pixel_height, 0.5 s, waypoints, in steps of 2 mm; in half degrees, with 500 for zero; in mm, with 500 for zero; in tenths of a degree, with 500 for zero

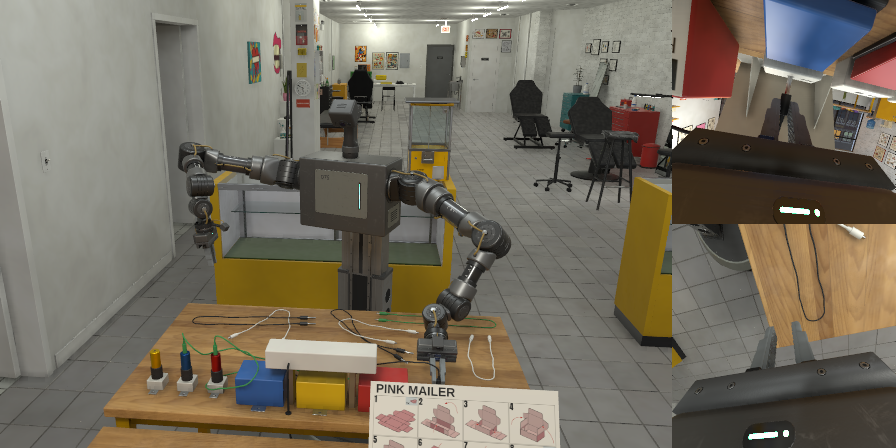R -455 740 1918, 14 99 -1, -10 1 -100, 23. L 283 859 1335, -9 42 -90, 100 0 -10, 12. Base. Camera 943, 0 30 96, 100 0 0

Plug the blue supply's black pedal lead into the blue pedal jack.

R211261101 L437381037500500500488 B500500500
